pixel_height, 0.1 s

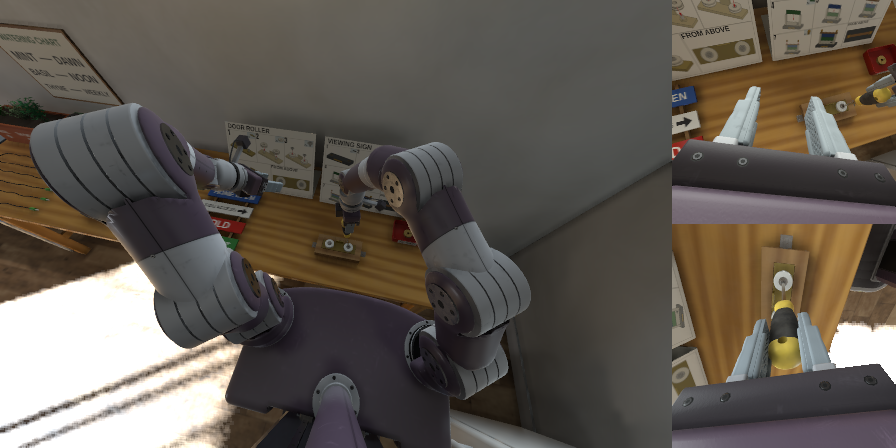R 44 662 396, -1 100 0, 7 0 -100, 31. L -194 508 452, 39 75 54, 81 0 -59, 50. Base. Camera 884, 0 86 52, 100 0 0

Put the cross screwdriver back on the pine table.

R348223227500498500491 L270181375 B500500500
